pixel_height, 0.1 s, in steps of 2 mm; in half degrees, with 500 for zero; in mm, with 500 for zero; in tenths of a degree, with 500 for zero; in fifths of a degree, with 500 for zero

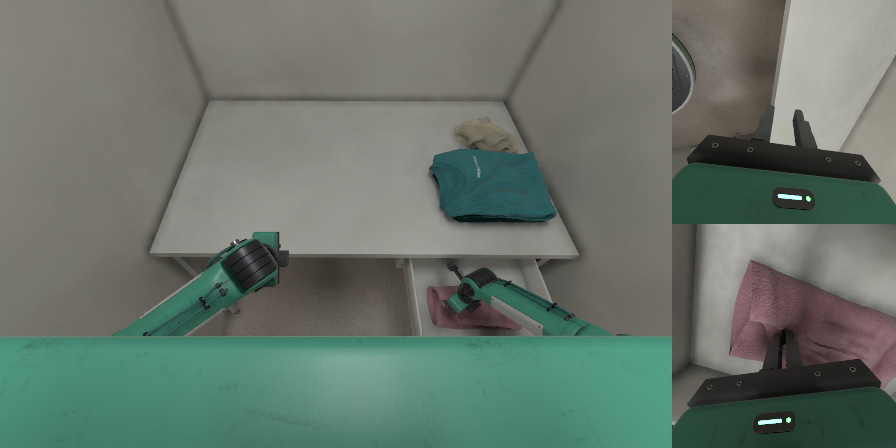R 393 961 287, 0 100 0, 83 0 56, 7. L -146 627 314, -1 85 53, 0 -53 85, 28. Base. Head 0 57. Camera 1638, 0 84 54, 100 0 0

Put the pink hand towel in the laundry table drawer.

R453306338500500500501 L275253505 B500500500 E499500
